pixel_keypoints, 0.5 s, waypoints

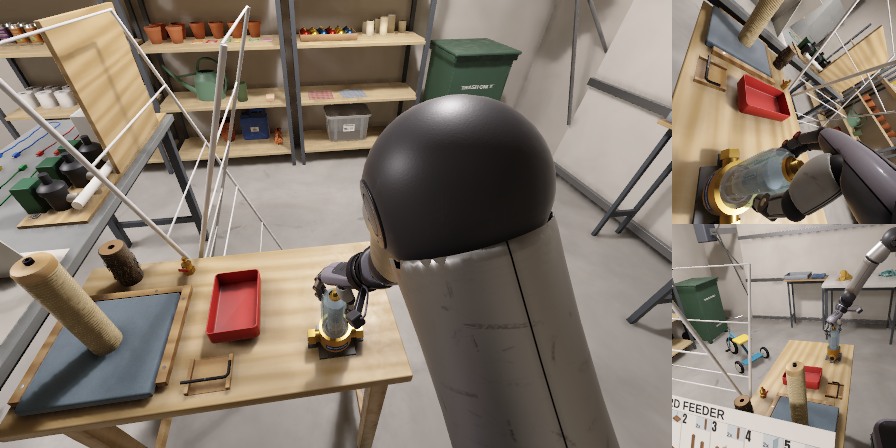R -2 152 598, 0 75 66, -78 -41 47, 48, tips 13 7 104, 20 68 105, 6 68 105, -9 36 47. Base. Camera 651, 0 -76 -66

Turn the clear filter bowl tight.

R498554497503632493493600501t502528495i498488498m499488497r499500500 B500500500
